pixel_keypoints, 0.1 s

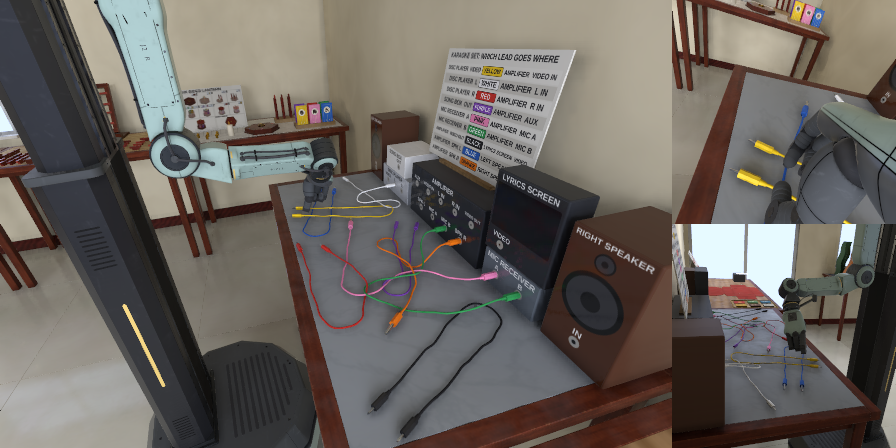R -90 -54 1085, -23 83 51, 13 -49 86, 9, tips 22 36 129, 23 76 130, 8 53 90, -13 48 80. Base. Camera 1310, -6 -87 -49

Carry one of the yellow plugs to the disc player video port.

R478424501470478497471470505t500500499i500500500m500500500r500500500 B500500500
